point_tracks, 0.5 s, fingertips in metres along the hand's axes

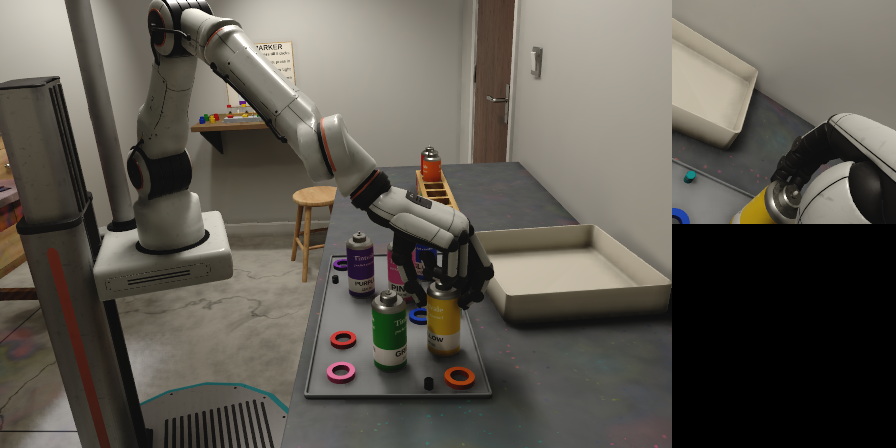R 167 110 837, 18 93 33, 96 -9 -28, 44, tips 22 34 176, 34 98 178, 9 99 178, -14 57 88, -30 56 79. Base. Camera 517, -6 -93 -36
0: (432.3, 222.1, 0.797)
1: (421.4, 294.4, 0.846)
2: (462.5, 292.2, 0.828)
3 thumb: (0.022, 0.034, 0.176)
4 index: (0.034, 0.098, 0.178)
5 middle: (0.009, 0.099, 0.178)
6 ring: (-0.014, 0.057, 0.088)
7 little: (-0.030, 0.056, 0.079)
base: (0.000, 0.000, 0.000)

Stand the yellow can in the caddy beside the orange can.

0: (432.3, 196.4, 0.788)
1: (426.0, 270.7, 0.834)
2: (458.0, 268.5, 0.821)
3 thumb: (0.023, 0.052, 0.173)
4 index: (0.032, 0.089, 0.176)
5 middle: (0.009, 0.090, 0.175)
6 ring: (-0.014, 0.059, 0.080)
7 little: (-0.030, 0.058, 0.073)
